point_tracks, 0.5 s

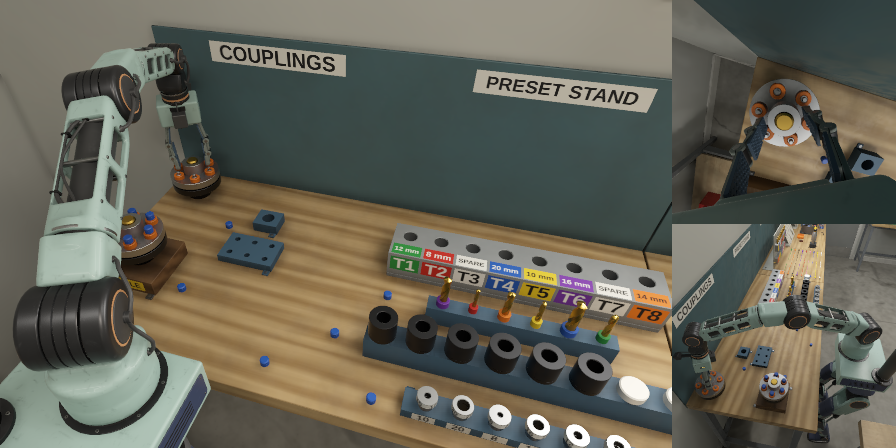R -386 -174 1246, -1 70 71, 96 -18 20, 64. Base. Camera 797, -1 -75 -66
0: (180.7, 119.2, 1.161)
1: (174.5, 160.2, 1.238)
2: (206.6, 155.5, 1.254)
base: (0.000, 0.000, 0.000)

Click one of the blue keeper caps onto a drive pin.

0: (183.6, 114.0, 1.114)
1: (176.8, 156.1, 1.193)
2: (210.2, 151.6, 1.208)
